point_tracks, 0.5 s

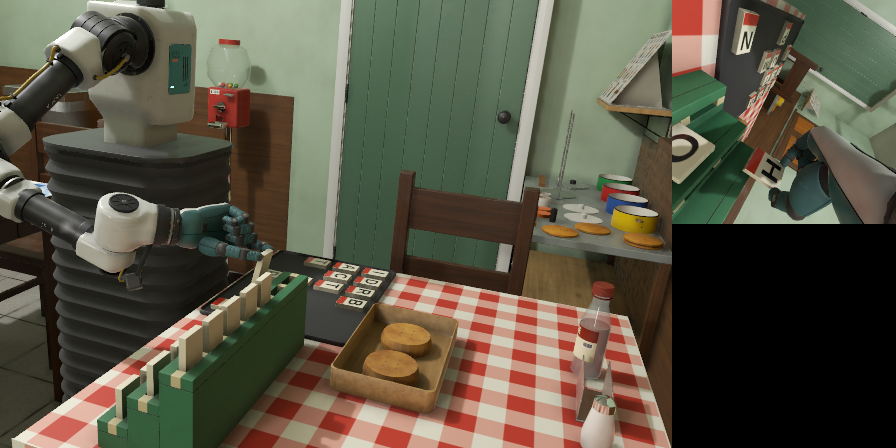R -123 46 960, 93 30 -21, 28 -20 94, 19, tips 14 23 124, 15 68 125, 6 45 63, -10 43 56, -22 42 51. Base. Camera 498, 7 -95 -29
0: (195.2, 229.1, 0.986)
1: (254.9, 254.3, 0.942)
2: (264.3, 248.4, 0.979)
3: (0.014, 0.023, 0.124)
4: (0.015, 0.068, 0.125)
5: (0.006, 0.045, 0.063)
6: (-0.010, 0.043, 0.056)
7: (-0.022, 0.042, 0.051)
base: (0.000, 0.000, 0.000)

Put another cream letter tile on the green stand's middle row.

0: (196.1, 240.6, 0.988)
1: (257.4, 264.3, 0.951)
2: (263.2, 260.5, 0.973)
3: (0.016, 0.040, 0.120)
4: (0.018, 0.052, 0.121)
7: (-0.021, 0.041, 0.051)
